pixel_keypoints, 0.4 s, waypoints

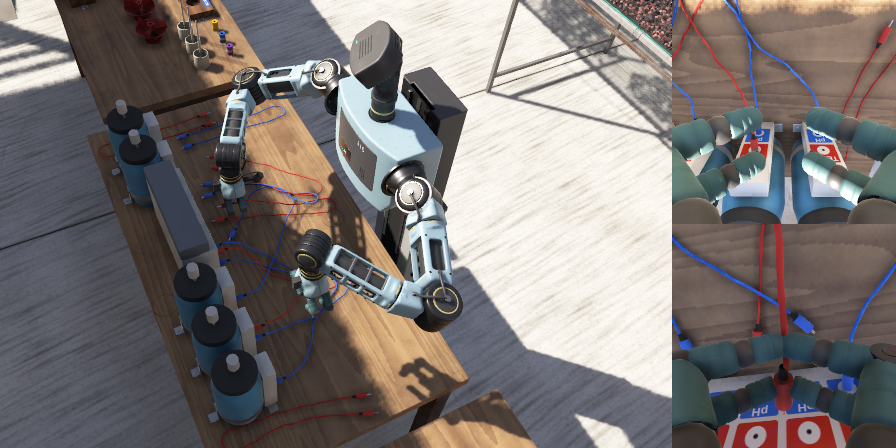R -301 -51 1919, -6 60 80, 32 77 -55, 0, tips 19 -5 107, 19 5 107, -19 11 107, -19 -12 107. L -60 186 1586, -5 60 80, 45 73 -52, 26, tips 19 21 109, 19 -21 109, -19 -21 109, -19 21 109. Base. Camera 1626, 5 -60 -80

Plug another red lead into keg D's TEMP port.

R420500446420535449423543449t500511490i500483483m500482483r500519483 L476573500480625499471599501t500500500i500500500m500500500r500500500 B500500500
